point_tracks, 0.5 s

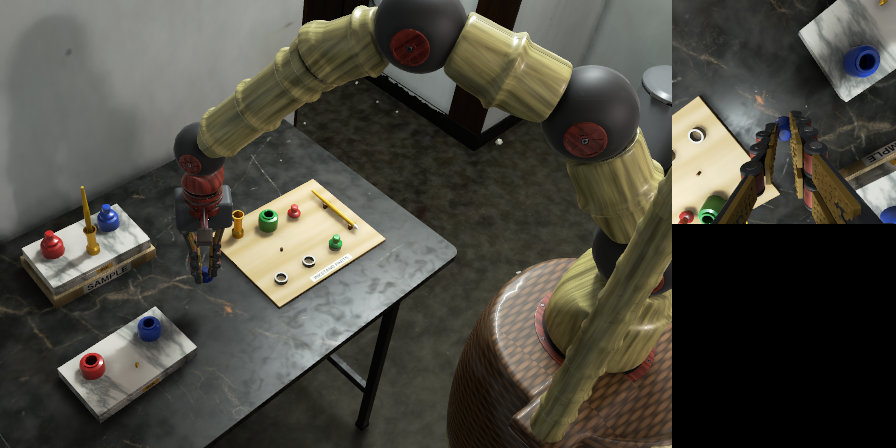R -233 77 1355, -10 69 72, -98 7 -21, 13. Base. Camera 1899, 11 -69 -71
0: (202.8, 219.6, 1.269)
1: (213.9, 265.5, 1.358)
2: (194.9, 267.1, 1.351)
base: (0.000, 0.000, 0.000)

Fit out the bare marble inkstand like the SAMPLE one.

0: (146.2, 252.6, 1.206)
1: (158.8, 297.9, 1.296)
2: (143.3, 301.1, 1.288)
